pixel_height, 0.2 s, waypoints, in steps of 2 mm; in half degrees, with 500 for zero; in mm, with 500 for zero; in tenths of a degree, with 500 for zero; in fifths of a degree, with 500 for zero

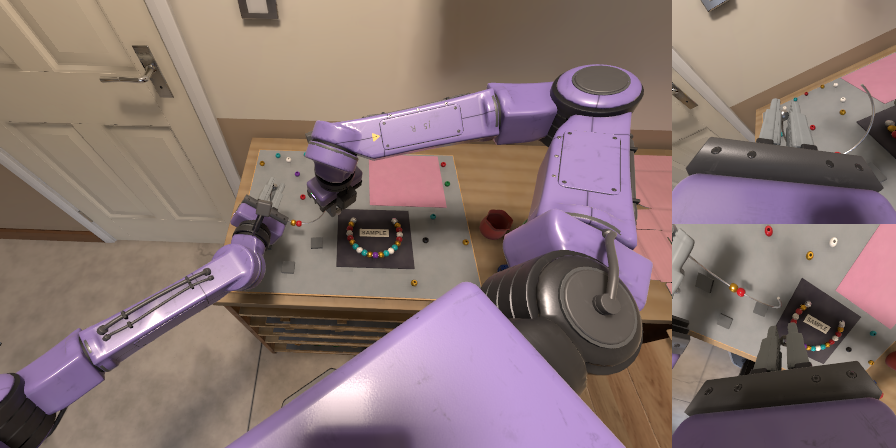R -3 543 381, -1 99 17, 79 -10 61, 14. L -135 532 423, 17 14 97, 81 54 -22, 13. Base. Head -32 58. Camera 1504, 0 85 53, 100 0 0

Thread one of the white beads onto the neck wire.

R340186492492495491486 L274187486500500500487
